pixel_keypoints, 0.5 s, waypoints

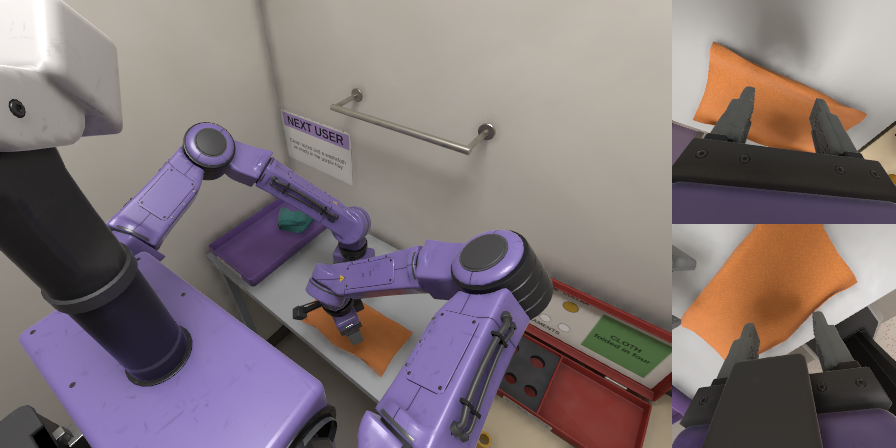R 35 244 834, 23 61 76, 36 67 -65, 64. L 54 156 927, 10 74 66, 92 19 -35, 64. Base. Camera 1638, -7 -73 -68

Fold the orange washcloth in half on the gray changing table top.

R490612512490625510518652526 L524556468539613465513590479 B500500500
